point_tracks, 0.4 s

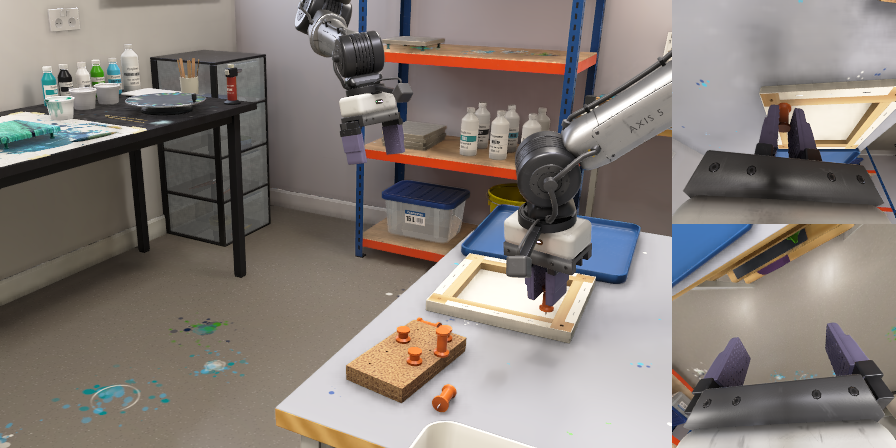R 72 -129 1250, 18 97 16, -69 24 -68, 94. L 277 84 918, 14 87 47, -72 -24 65, 15. Base. Camera 462, 0 -94 -34
0: (363.5, 83.7, 1.231)
1: (395.4, 145.7, 1.289)
2: (353.6, 156.6, 1.212)
10: (545.9, 206.8, 0.861)
11: (533.8, 283.4, 0.929)
12: (558.4, 291.4, 0.906)
base: (0.000, 0.000, 0.000)

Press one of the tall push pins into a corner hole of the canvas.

0: (363.7, 83.7, 1.231)
1: (395.6, 145.7, 1.289)
2: (353.8, 156.6, 1.212)
10: (563.2, 216.3, 0.863)
11: (554.9, 293.4, 0.927)
12: (569.1, 298.1, 0.914)
